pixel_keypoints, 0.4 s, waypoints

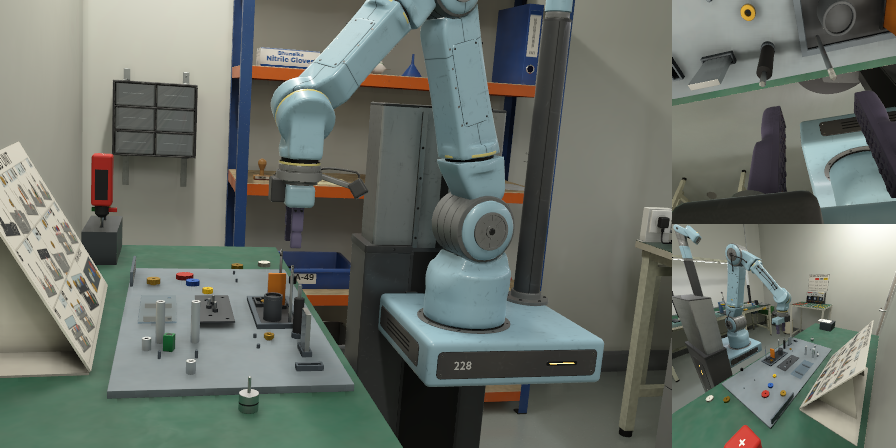R -62 23 1112, -7 98 18, -22 -19 96, 43. Base. Camera 383, 6 -98 -18

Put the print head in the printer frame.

R477456425477589424468572428 B499500500
